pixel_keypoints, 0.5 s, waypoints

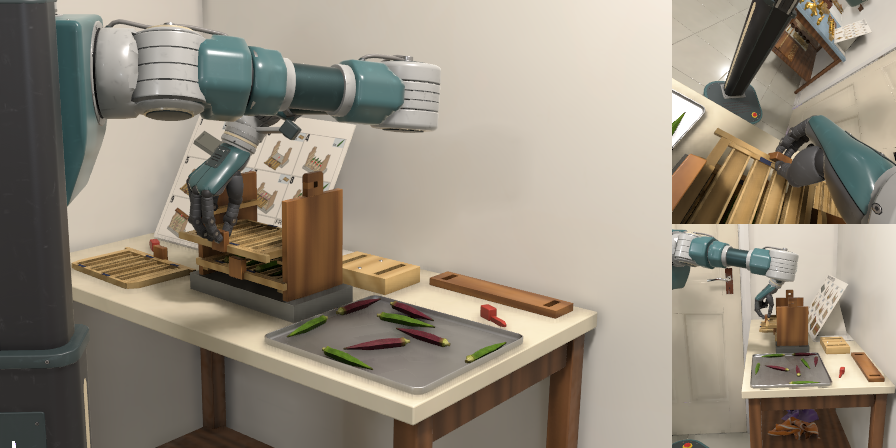R -184 12 1658, 4 92 38, -75 28 -60, 8, tips 13 38 124, 22 60 125, 3 62 126, -10 40 66, -22 39 59. Base. Camera 1342, 0 -97 -25

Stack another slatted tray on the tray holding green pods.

R399404518410504517400509520t503518493i499492497m500496499r500500500l500500500 B500500500
